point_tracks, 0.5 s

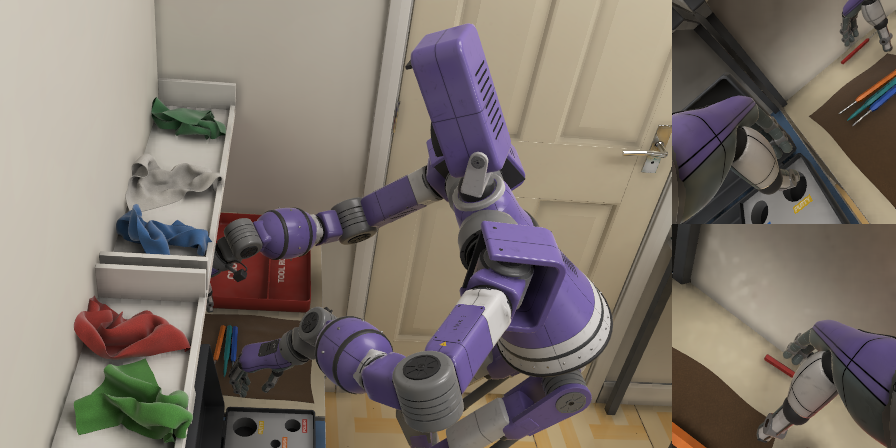R -339 186 1799, -19 79 58, -98 -9 -20, 88, tips 15 -4 125, 21 98 125, 4 98 125, -12 98 122. L -157 314 1549, -17 79 59, 98 21 1, 23, tips 15 -28 124, 21 -66 126, 4 -66 125, -12 -66 122. Base. Camera 1305, 9 -80 -59
0: (190.3, 264.6, 1.729)
1: (209.7, 306.4, 1.809)
2: (161.8, 303.1, 1.788)
3: (0.015, -0.004, 0.125)
4: (0.021, 0.098, 0.125)
5: (0.004, 0.098, 0.125)
6: (-0.012, 0.098, 0.122)
10: (262.5, 340.6, 1.477)
11: (265.9, 385.6, 1.549)
12: (244.3, 381.0, 1.548)
13: (0.015, -0.028, 0.124)
14: (0.021, -0.066, 0.126)
15: (0.004, -0.066, 0.125)
16: (-0.012, -0.066, 0.122)
base: (0.000, 0.000, 0.000)

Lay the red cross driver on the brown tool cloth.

0: (171.2, 263.8, 1.759)
1: (194.9, 304.0, 1.838)
2: (147.7, 303.3, 1.822)
4: (0.021, 0.098, 0.126)
10: (262.4, 340.7, 1.477)
11: (266.0, 385.7, 1.549)
12: (244.2, 381.0, 1.548)
